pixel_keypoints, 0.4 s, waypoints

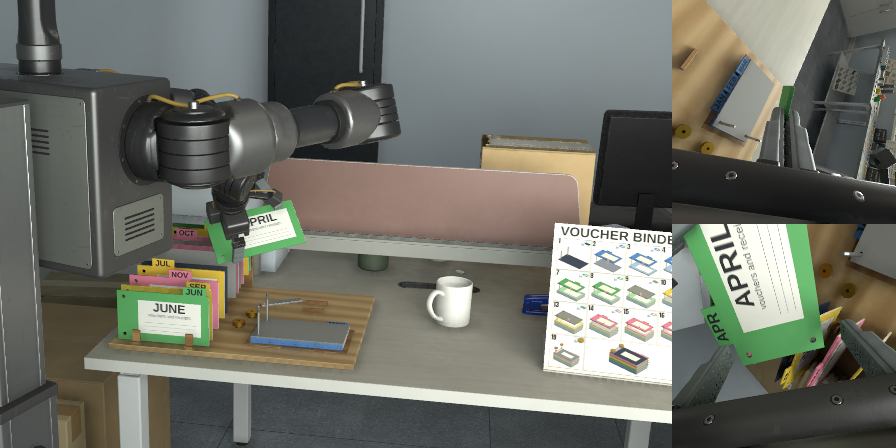R -217 18 1826, -13 51 85, 32 83 -45, 110. L -129 -40 1915, 60 74 -30, 14 -47 -87, 3. Base. Camera 1489, 3 -96 -27

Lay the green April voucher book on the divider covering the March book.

R392465500381469500399550502 L412411500444467501444473498 B500500500
